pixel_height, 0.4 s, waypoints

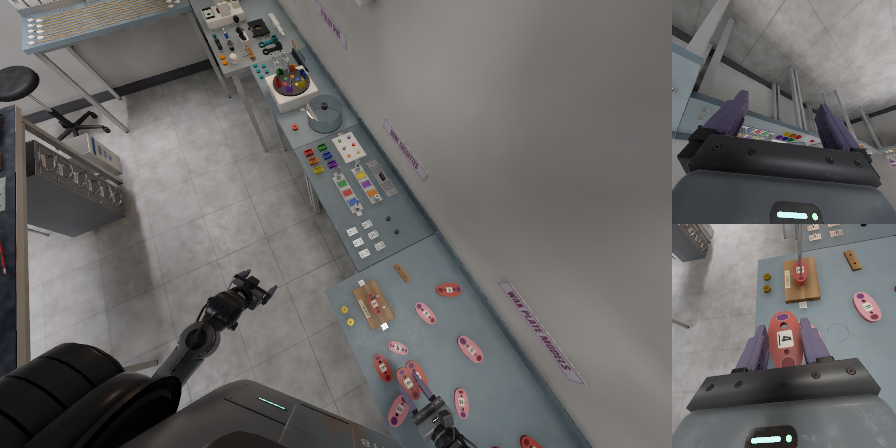R 217 822 -189, -41 61 68, 86 0 51, 45. L -254 801 103, 9 90 43, -86 -15 48, 94. Base. Camera 984, 0 93 36, 100 0 0

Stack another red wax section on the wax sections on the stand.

R394332221500505501490 L259281183 B500500500
